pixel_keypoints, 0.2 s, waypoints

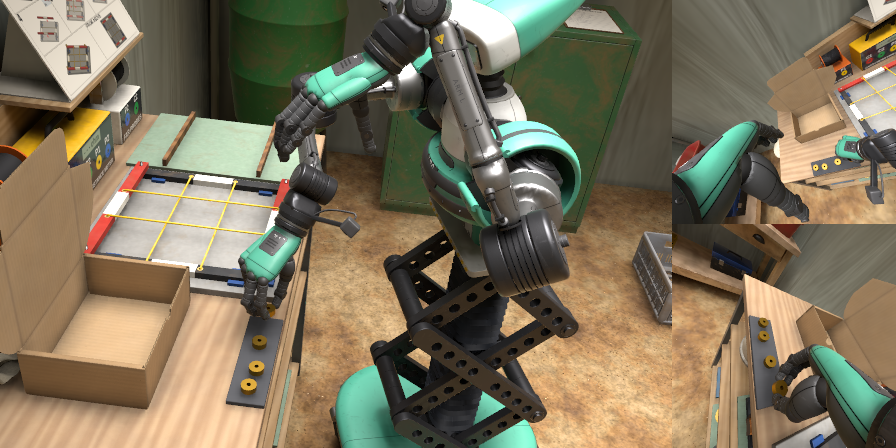R -113 140 1205, -10 83 56, -66 37 -66, 17, tips 15 31 124, 24 63 125, 7 64 125, -10 42 57, -22 41 52. L -12 -105 945, -9 83 55, 98 -2 20, 96, tips 15 12 123, 21 -106 124, 4 -106 125, -13 -107 122, -28 -104 102. Base. Camera 1701, 9 -83 -55

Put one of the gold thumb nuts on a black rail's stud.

R417475521420558515410565524t501512496i499494498m499494497r500501498l500500499 L498252500532380500447380500 B500500500
